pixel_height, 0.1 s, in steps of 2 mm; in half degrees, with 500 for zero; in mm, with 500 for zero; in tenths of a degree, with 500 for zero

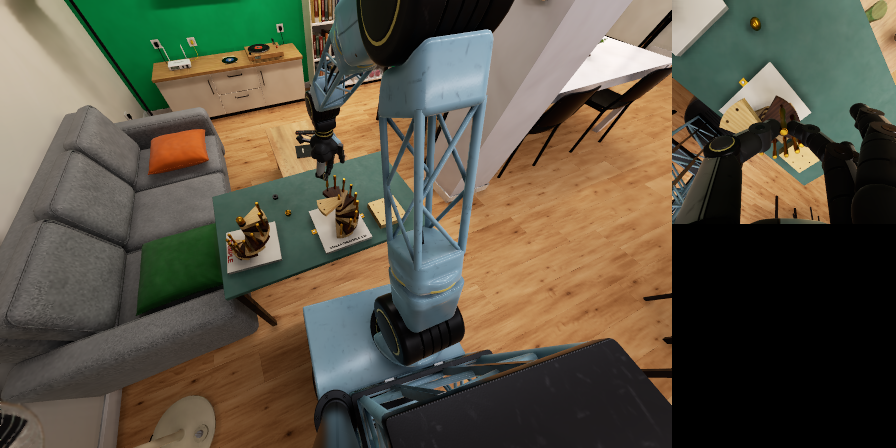R -36 616 655, 1 100 4, 36 -4 93, 5, tips 0 -16 175, 30 95 176, 0 13 177, -30 94 176. Base. Camera 1639, 0 83 56, 100 0 0

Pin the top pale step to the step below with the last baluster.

R326172512500500500495t500516493i500501500m500473486r500501499 B500500500
